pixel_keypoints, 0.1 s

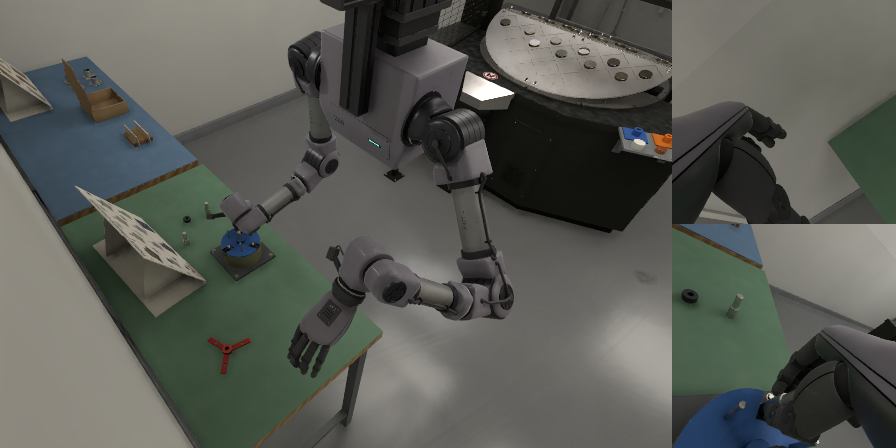R -344 3 1469, -6 67 74, -12 -74 66, 13, tips 19 32 124, 21 58 125, 5 62 126, -12 43 55, -28 40 51. L -39 239 852, -5 69 72, 74 -46 49, 96, tips 15 12 123, 26 -105 124, 5 -106 125, -16 -106 122, -40 -102 103. Base. Camera 1193, 5 -69 -72

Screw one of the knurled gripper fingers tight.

R398464501402508497402493504t497491500i501511500m500506499r500498504l500499504 L481625500 B500500500
